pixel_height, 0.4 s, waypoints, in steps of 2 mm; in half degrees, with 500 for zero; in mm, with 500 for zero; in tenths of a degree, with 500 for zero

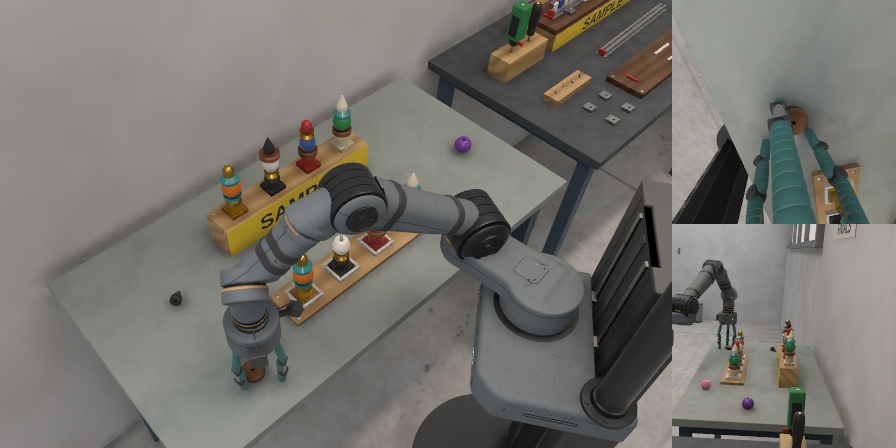R -152 1160 601, 0 100 0, -96 0 28, 71. Base. Camera 2027, 0 76 65, 100 0 0

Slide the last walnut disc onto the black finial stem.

R260370433500500500480 B500500500
